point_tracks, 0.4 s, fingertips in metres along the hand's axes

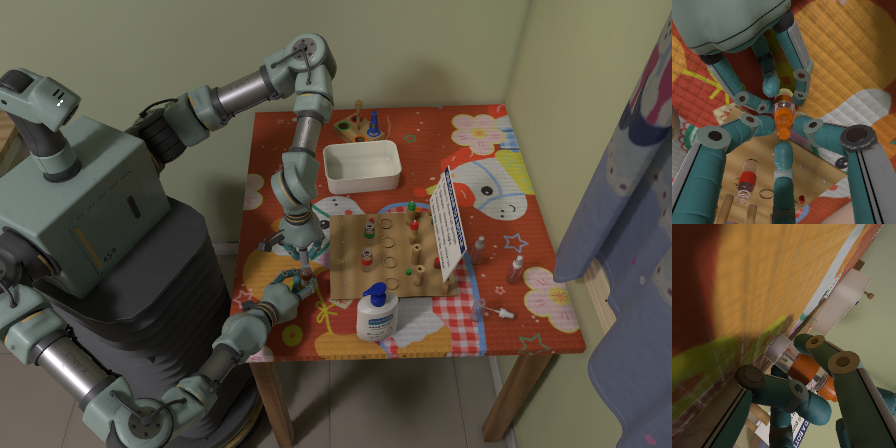R -76 137 1291, 47 -37 80, 17 -86 -49, 29, tips 0 28 102, 19 8 152, -18 5 151. L -73 77 1234, 3 63 77, -93 -27 26, 20, tips 0 18 147, 15 -9 146, -16 -9 146. Base. Camera 1102, -3 -64 -77
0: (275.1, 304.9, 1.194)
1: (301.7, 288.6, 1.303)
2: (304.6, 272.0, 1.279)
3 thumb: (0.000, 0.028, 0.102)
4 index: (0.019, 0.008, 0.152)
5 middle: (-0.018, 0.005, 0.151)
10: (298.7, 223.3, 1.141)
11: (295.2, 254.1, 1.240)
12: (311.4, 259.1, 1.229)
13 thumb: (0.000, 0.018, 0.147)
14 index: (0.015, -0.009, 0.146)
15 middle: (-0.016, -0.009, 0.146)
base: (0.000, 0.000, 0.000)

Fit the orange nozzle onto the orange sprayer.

0: (275.2, 305.2, 1.196)
1: (302.1, 286.6, 1.301)
2: (304.2, 275.0, 1.284)
4 index: (0.000, 0.001, 0.144)
5 middle: (-0.001, 0.002, 0.144)
10: (298.4, 219.7, 1.132)
11: (294.8, 250.9, 1.230)
12: (311.2, 256.0, 1.220)
13 thumb: (0.000, 0.019, 0.147)
14 index: (0.016, -0.009, 0.146)
15 middle: (-0.016, -0.010, 0.146)
